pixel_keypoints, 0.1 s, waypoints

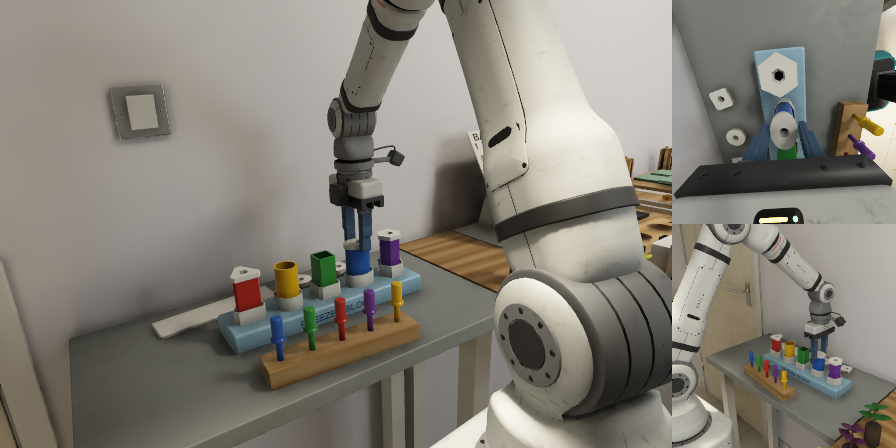R 40 31 839, 6 95 31, 51 24 -83, 40. Base. Camera 409, -6 -95 -31

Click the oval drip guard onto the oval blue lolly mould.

R517430500511517504530532496 B500500500
